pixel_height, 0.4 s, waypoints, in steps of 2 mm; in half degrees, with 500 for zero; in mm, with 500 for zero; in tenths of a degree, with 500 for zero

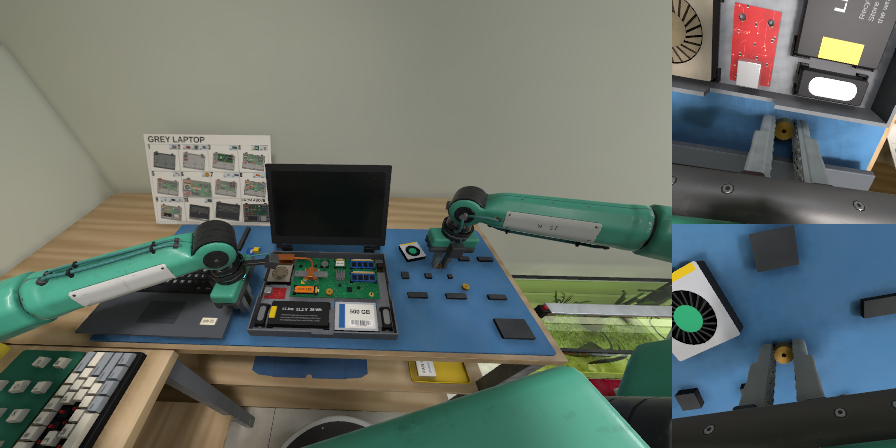R 298 514 408, 0 100 1, 100 0 -3, 17. L -221 513 287, 1 100 0, -2 0 -100, 17. Base. Camera 1333, 0 66 75, 100 0 0

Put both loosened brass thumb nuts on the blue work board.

R438263410500500500515 L246301410500500500515 B500500500
